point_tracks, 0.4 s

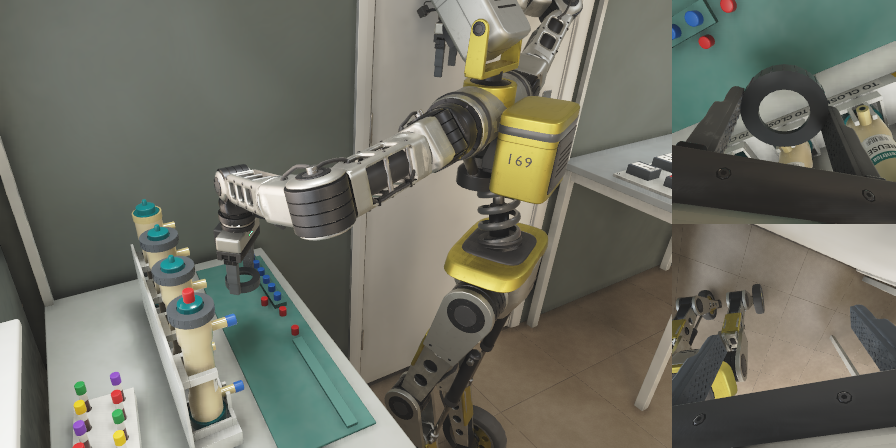R 298 -429 1367, 1 84 54, 47 -48 74, 110. L -189 107 1011, -3 87 49, -19 48 -86, 68. Base. Camera 1503, 1 -88 -48
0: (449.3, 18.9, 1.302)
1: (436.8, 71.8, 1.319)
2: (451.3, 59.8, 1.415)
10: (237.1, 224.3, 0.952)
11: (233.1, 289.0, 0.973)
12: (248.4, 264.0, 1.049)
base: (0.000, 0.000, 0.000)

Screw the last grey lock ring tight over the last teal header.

10: (223.3, 174.7, 0.956)
11: (235.9, 236.8, 0.992)
12: (219.4, 220.6, 1.043)
